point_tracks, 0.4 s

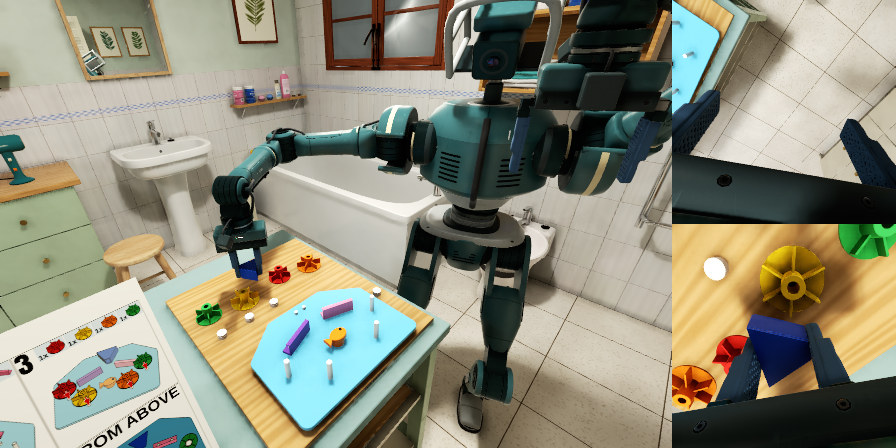R -211 112 761, 5 88 48, -98 13 -14, 40. L 302 -74 409, 5 88 48, 90 17 -39, 110. Base. Camera 527, -5 -88 -48
0: (238.4, 225.9, 0.704)
1: (260.5, 267.3, 0.765)
2: (235.4, 271.0, 0.757)
10: (599.6, 62.5, 0.351)
11: (630.2, 171.0, 0.383)
12: (510.5, 161.3, 0.434)
base: (0.000, 0.000, 0.000)

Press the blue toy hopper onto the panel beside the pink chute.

0: (252.7, 232.0, 0.676)
1: (269.9, 271.1, 0.750)
2: (252.9, 281.8, 0.717)
